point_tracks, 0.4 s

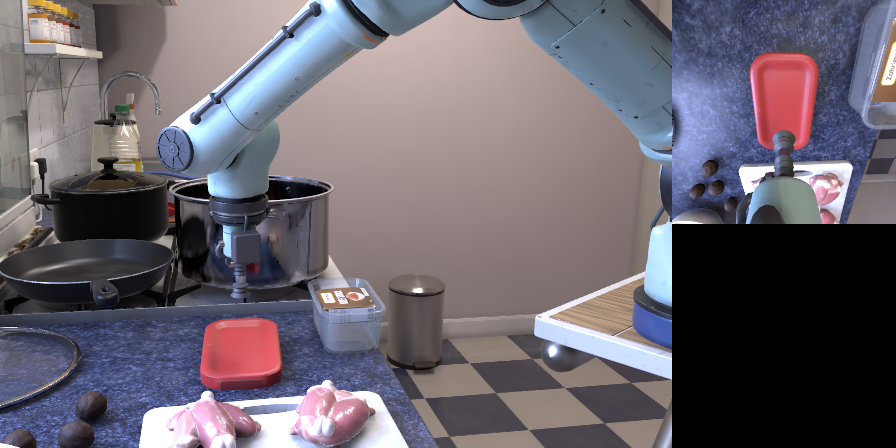R -119 89 870, -2 96 27, 93 -8 36, 40. Camera 363, 1 -98 -21
0: (238.1, 200.7, 0.838)
1: (216.0, 296.8, 0.860)
2: (263.1, 291.2, 0.881)

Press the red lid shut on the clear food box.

0: (238.5, 213.7, 0.843)
1: (232.4, 307.0, 0.871)
2: (248.0, 305.0, 0.878)
